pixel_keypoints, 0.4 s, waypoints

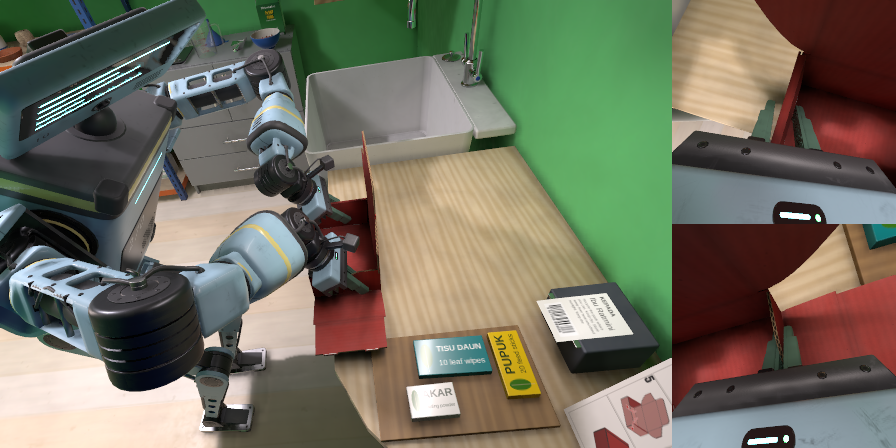R 53 129 781, 66 54 52, -2 70 -71, 2. L 19 -26 921, 69 35 63, 18 76 -62, 26. Base. Camera 1460, -14 -71 -69

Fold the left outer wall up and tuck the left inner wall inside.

R485550503524588500525598505 L471454500507487510506478493 B500500500
